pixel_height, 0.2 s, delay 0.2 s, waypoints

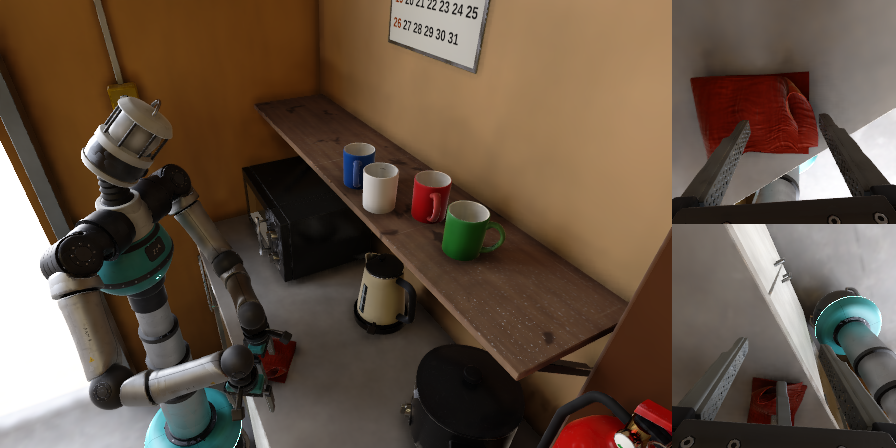R -203 980 612, 2 99 16, -100 1 8, 80. L -192 1021 766, 8 99 9, -13 11 -99, 77. Camera 1055, 0 57 82, 100 0 0

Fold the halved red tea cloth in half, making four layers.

R253405076500500500500 L266364046489501498500
